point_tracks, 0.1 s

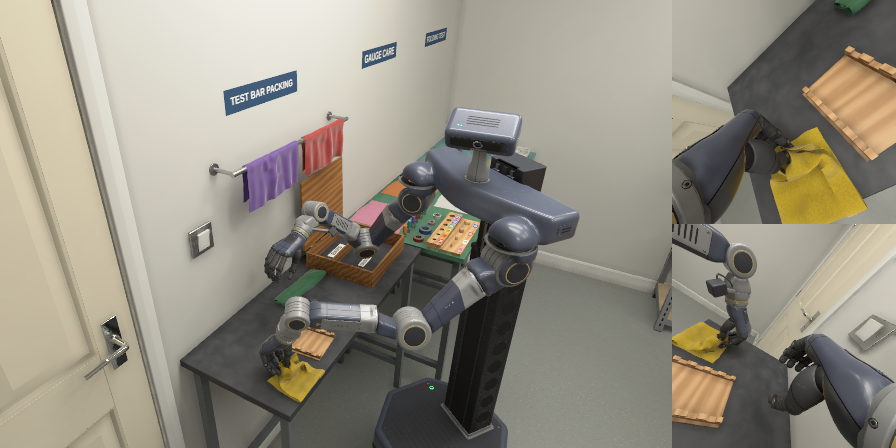R -162 164 1446, -23 96 17, -53 3 -85, 49, tips 15 15 125, 22 79 126, 4 79 125, -13 79 122, -28 82 110. L -149 406 1337, 18 91 37, 84 5 -54, 0, tips 14 -44 124, 22 -53 126, 3 -50 127, -13 -47 122, -27 -49 109. Base. Camera 1831, 1 -88 -48
0: (290.8, 239.1, 1.425)
1: (289.5, 274.6, 1.476)
2: (275.5, 277.4, 1.417)
3: (0.015, 0.015, 0.125)
4: (0.022, 0.079, 0.126)
5: (0.004, 0.079, 0.125)
6: (-0.013, 0.079, 0.122)
7: (-0.028, 0.082, 0.110)
10: (273.5, 330.0, 1.293)
11: (285.9, 365.4, 1.332)
12: (280.4, 363.9, 1.343)
13: (0.014, -0.044, 0.124)
14: (0.022, -0.053, 0.126)
15: (0.003, -0.050, 0.127)
16: (-0.013, -0.047, 0.122)
17: (-0.027, -0.049, 0.109)
base: (0.000, 0.000, 0.000)

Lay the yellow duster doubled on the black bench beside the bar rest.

0: (290.8, 239.2, 1.425)
1: (289.5, 274.7, 1.475)
2: (275.5, 277.4, 1.416)
3: (0.015, 0.014, 0.125)
4: (0.021, 0.079, 0.126)
10: (273.1, 330.9, 1.297)
11: (285.8, 366.3, 1.335)
12: (280.4, 364.8, 1.345)
13: (0.020, -0.079, 0.103)
14: (0.018, -0.028, 0.114)
15: (0.005, -0.036, 0.119)
17: (-0.027, -0.050, 0.109)
